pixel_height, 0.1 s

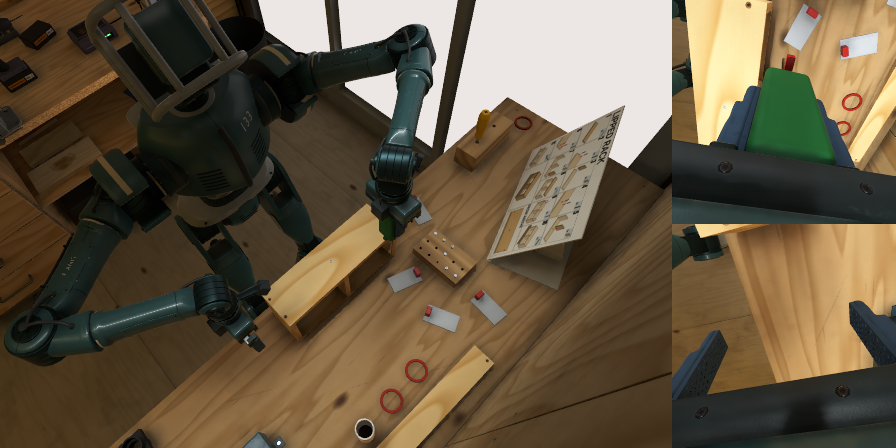R -284 953 276, 0 100 0, 69 0 -73, 110. L 52 836 462, 0 100 -1, 65 0 -76, 42. Base. Camera 1147, -7 87 49, 100 8 0

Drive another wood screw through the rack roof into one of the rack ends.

R242326194 L414226285500478500490 B500500500
